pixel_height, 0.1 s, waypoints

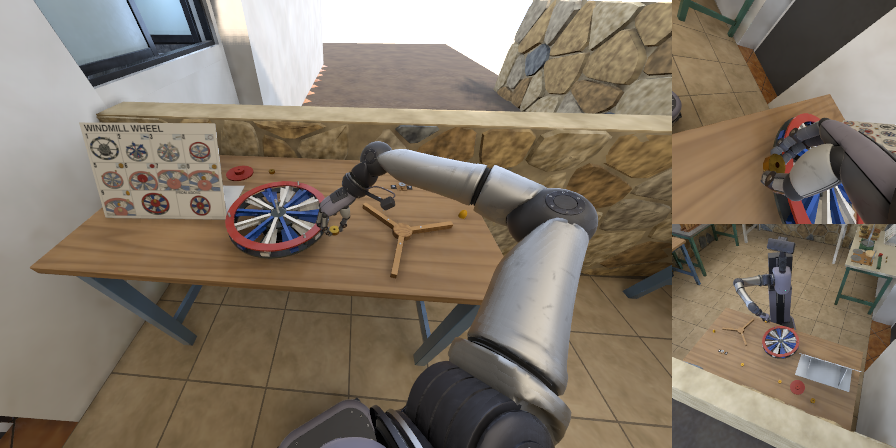R -6 417 387, 0 100 0, -96 0 -26, 17, tips 13 23 104, 20 52 105, 5 53 105, -8 36 47. Base. Head -26 46. Camera 539, 0 72 70, 100 0 0

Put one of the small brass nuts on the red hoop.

R313225127501468500485t501517495i499492497m500491496r500500500 B500500501 E500500
